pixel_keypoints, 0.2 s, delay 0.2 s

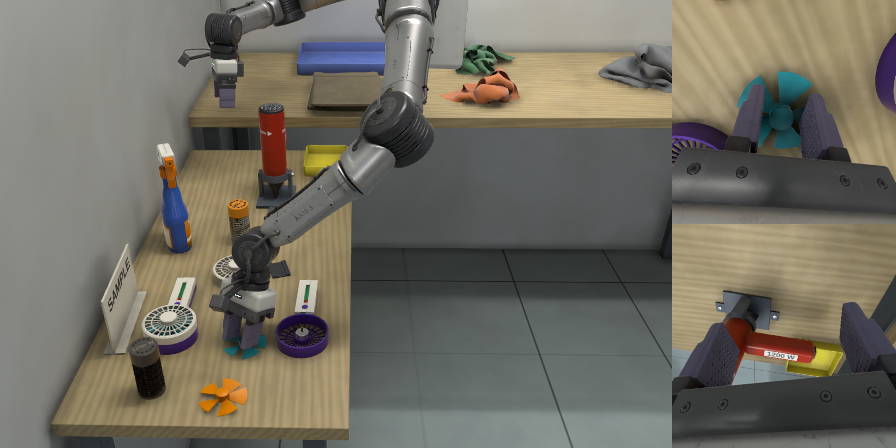R -289 -328 1696, -6 90 43, -28 -42 86, 94. L -178 209 1218, -20 95 24, -81 -30 51, 35. Base. Camera 830, -1 -86 -51

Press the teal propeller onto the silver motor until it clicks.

L415576500401662493408669507 B500500500
